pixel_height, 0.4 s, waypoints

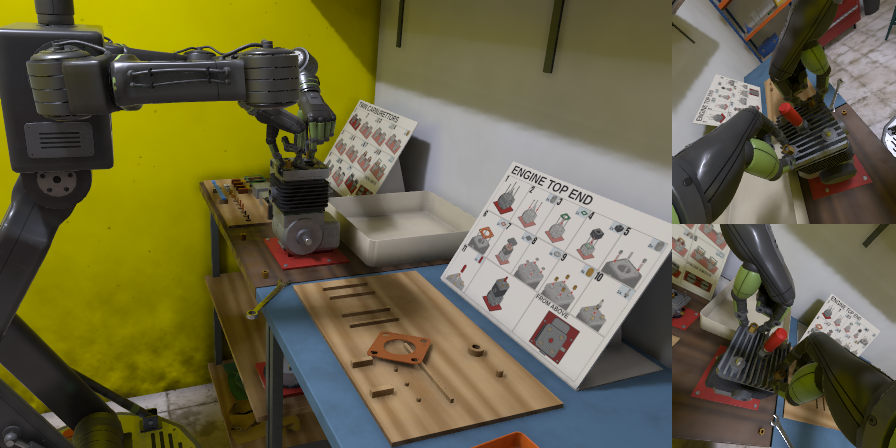R -91 320 1240, 6 100 7, 98 -7 17, 7, tips 15 31 124, 15 63 126, 6 42 70, -10 40 65, -22 40 58. L -49 319 1334, -2 100 -8, -44 6 89, 7, tips 15 -31 124, 16 -63 126, 7 -44 68, -10 -41 61, -22 -40 55. Base. Camera 559, 2 35 94, 100 -4 0

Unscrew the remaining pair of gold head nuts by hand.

R287160239498569500499t500500500i500500500m500501504r500500500l501499501 L309151239500570499501t500501501i500500500m500500503r500501504l500500501 B500500500
